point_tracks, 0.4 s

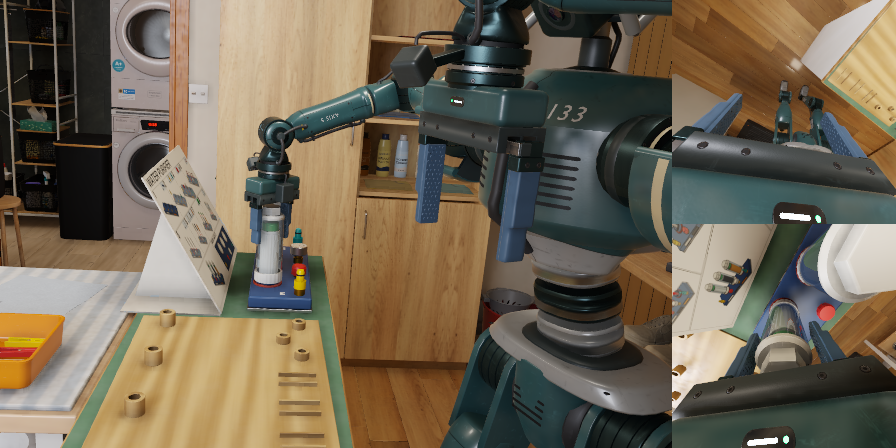R -135 22 1367, -8 96 26, 65 -14 74, 67. L 113 2 577, -7 96 25, -43 -26 86, 110. Base. Camera 515, 7 -96 -25
0: (272.5, 176.3, 1.337)
1: (253.4, 236.9, 1.335)
2: (284.3, 230.3, 1.400)
10: (482.2, 84.9, 0.547)
11: (423.8, 207.6, 0.634)
12: (514.3, 247.1, 0.521)
base: (0.000, 0.000, 0.000)

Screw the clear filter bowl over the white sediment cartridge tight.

0: (272.4, 176.1, 1.337)
1: (268.0, 238.4, 1.332)
2: (270.4, 228.7, 1.403)
10: (482.3, 85.0, 0.547)
11: (423.9, 207.7, 0.634)
12: (514.4, 247.2, 0.521)
